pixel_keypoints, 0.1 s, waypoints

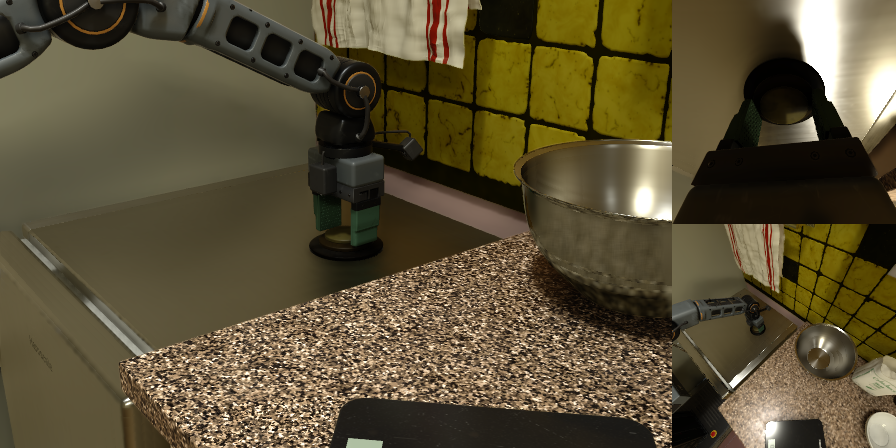R 13 4 1100, 1 94 35, 63 27 -73, 64. Camera 417, -2 -94 -35

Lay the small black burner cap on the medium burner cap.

R507359496490479495527502498
